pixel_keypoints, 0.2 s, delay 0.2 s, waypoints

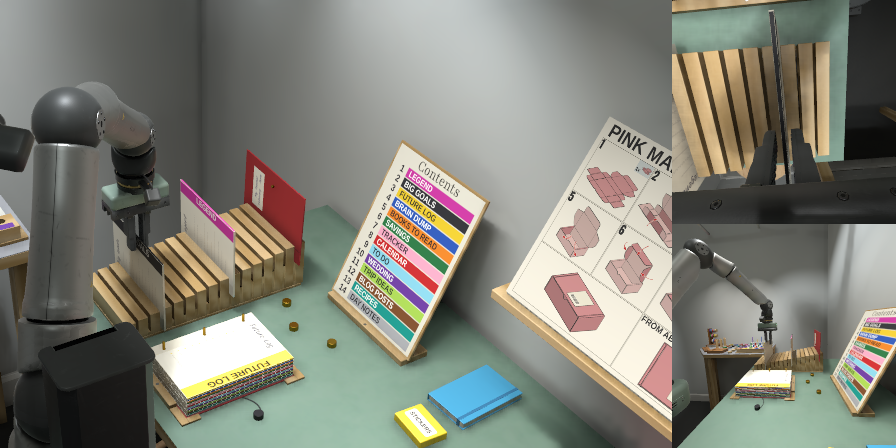R -363 32 1986, -6 84 54, -83 26 -50, 13. Camera 1282, 6 -84 -54

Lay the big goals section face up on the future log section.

R301440500307521498297527501
